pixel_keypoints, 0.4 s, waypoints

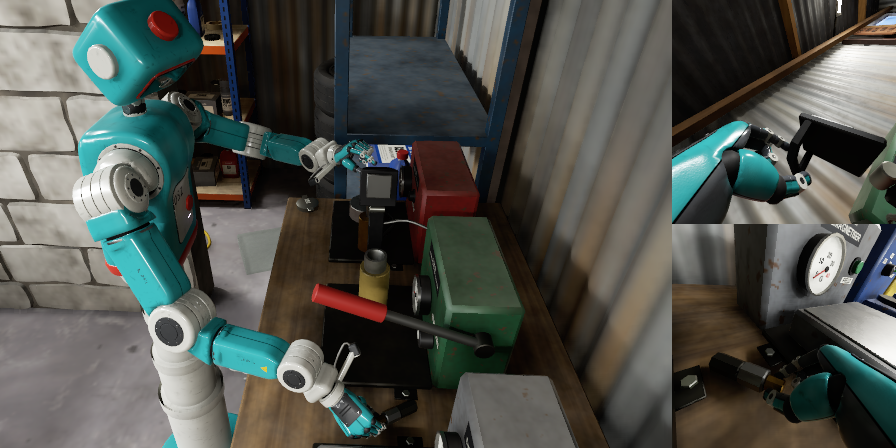R 69 315 770, 56 47 68, 46 51 -73, 3, tips 9 21 82, 10 40 83, 5 29 46, -6 26 41, -14 26 37. L 68 -107 929, 76 57 -31, -10 57 82, 16, tips 10 -13 82, 10 -49 83, 4 -28 49, -6 -27 44, -14 -26 40. Camera 720, 1 -82 -57

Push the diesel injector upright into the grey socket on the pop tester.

R476757463527761462534775466t502514495i502485494m500500497r500500497l501500499 L488368500532424498535408503t500500500i500500500m500500500r500500500l499500499
